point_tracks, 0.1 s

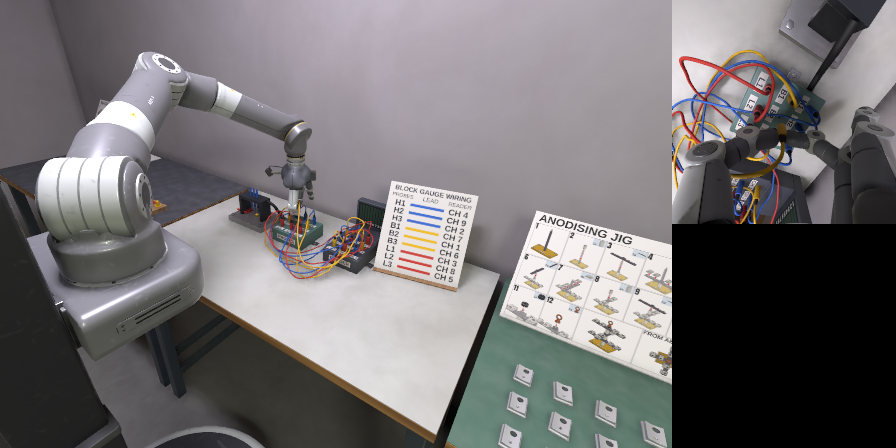R -135 -52 1221, -3 82 57, 13 -56 82, 6, tips 0 -18 158, 30 101 174, 0 11 160, -30 101 174. Camera 667, 4 -87 -49
0: (295.5, 177.3, 1.153)
1: (295.8, 210.0, 1.210)
2: (297.4, 206.1, 1.231)
3: (0.000, -0.018, 0.158)
4: (0.030, 0.101, 0.174)
5: (0.000, 0.011, 0.160)
6: (-0.030, 0.101, 0.174)

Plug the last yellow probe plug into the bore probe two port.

0: (297.5, 179.2, 1.155)
1: (297.9, 211.2, 1.215)
2: (299.1, 208.2, 1.231)
3: (0.000, 0.000, 0.146)
4: (0.030, 0.107, 0.170)
5: (0.000, -0.018, 0.139)
6: (-0.030, 0.107, 0.170)
